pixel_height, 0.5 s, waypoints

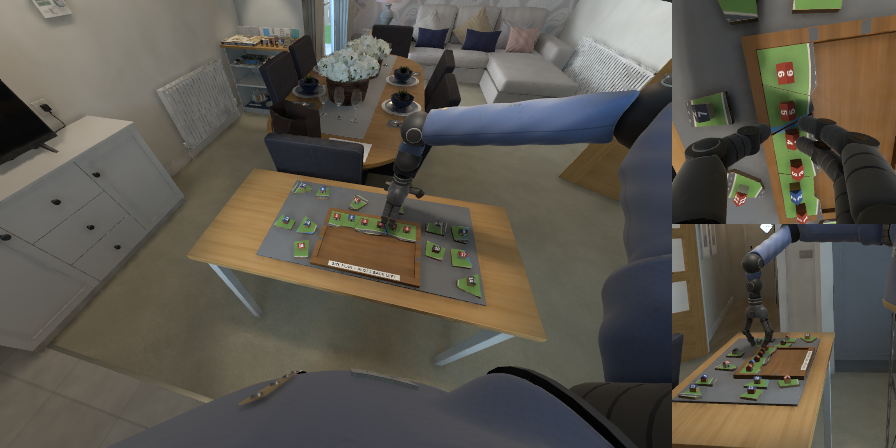R 216 672 593, -2 100 -2, -42 -3 -91, 34, tips 0 -29 177, 15 27 178, -15 27 178. Base. Camera 758, 0 77 64, 100 0 0

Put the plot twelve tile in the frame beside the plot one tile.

R418215089501416499501t500500499i500500500m500500500 B500500500
